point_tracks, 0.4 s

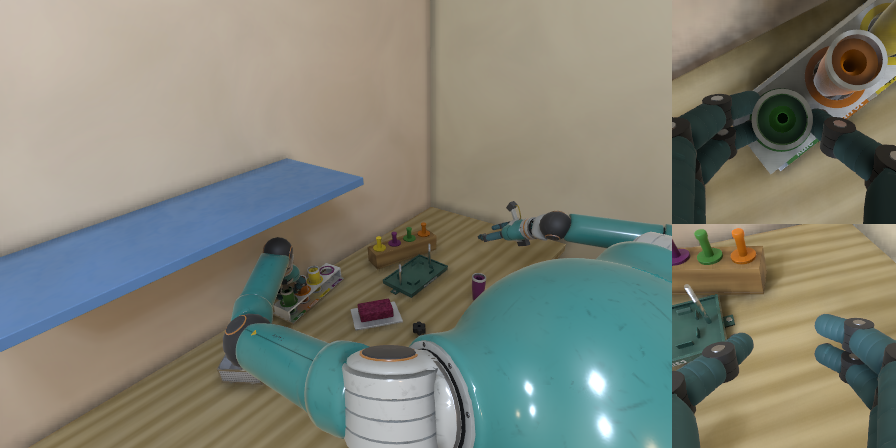R 483 31 1137, -30 11 95, 90 -29 32, 43, tips 0 -30 145, 12 29 147, -12 30 147. L -147 205 1100, -1 58 81, 98 -18 14, 30, tips 0 23 145, 12 -24 146, -12 -23 147. Base. Camera 745, -12 -88 -45
0: (519.0, 229.0, 1.023)
1: (481.3, 235.8, 1.127)
2: (496.6, 229.8, 1.147)
3: (0.000, -0.030, 0.145)
4: (0.012, 0.029, 0.147)
5: (-0.012, 0.030, 0.147)
10: (282.1, 271.9, 1.002)
11: (294.6, 288.9, 1.103)
12: (278.4, 292.2, 1.096)
13: (0.000, 0.023, 0.145)
14: (0.012, -0.024, 0.146)
15: (-0.012, -0.023, 0.147)
base: (0.000, 0.000, 0.000)

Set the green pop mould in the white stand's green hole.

0: (518.6, 229.9, 1.009)
1: (479.9, 239.1, 1.110)
2: (496.9, 232.1, 1.134)
3: (0.000, -0.034, 0.145)
4: (0.012, 0.033, 0.147)
5: (-0.012, 0.033, 0.147)
10: (282.3, 272.2, 1.002)
11: (292.2, 289.7, 1.102)
12: (280.9, 292.0, 1.098)
13: (0.000, 0.020, 0.144)
14: (0.012, -0.021, 0.145)
15: (-0.012, -0.020, 0.146)
